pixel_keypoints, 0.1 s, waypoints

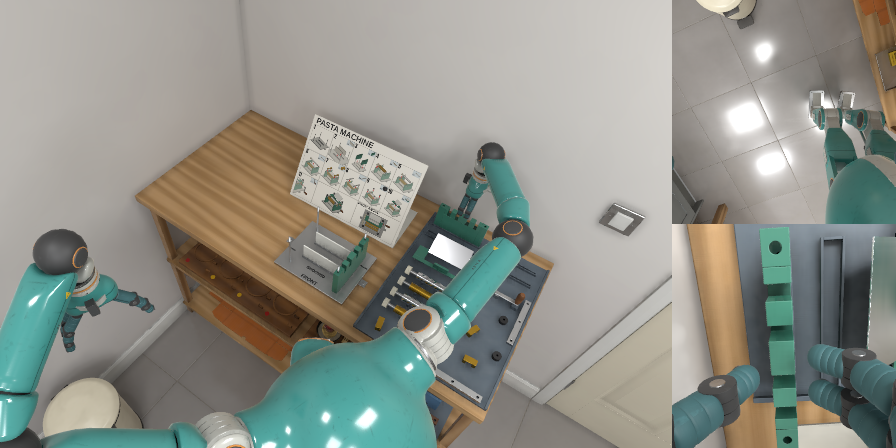R 421 -47 1493, -6 62 78, -56 62 -54, 28, tips 0 -23 145, 12 22 146, -12 22 146. L -435 191 894, -6 63 78, 86 -36 36, 126, tips 0 75 145, 12 -74 147, -12 -74 147. Base. Camera 1249, 6 -63 -78

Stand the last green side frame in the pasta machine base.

R640441505633471506626487503t500499500i500500500m500500500 L252598500312622500234672501 B500500500
